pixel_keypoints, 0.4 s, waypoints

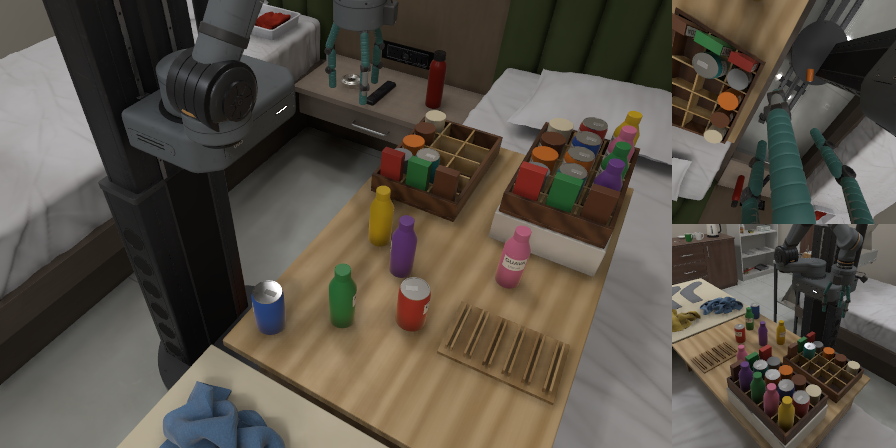R 44 -289 1112, -1 73 69, -74 45 -49, 90. Base. Camera 1562, 0 -73 -69

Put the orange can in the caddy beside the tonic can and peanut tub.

R518228559521291561504323541 B500500500
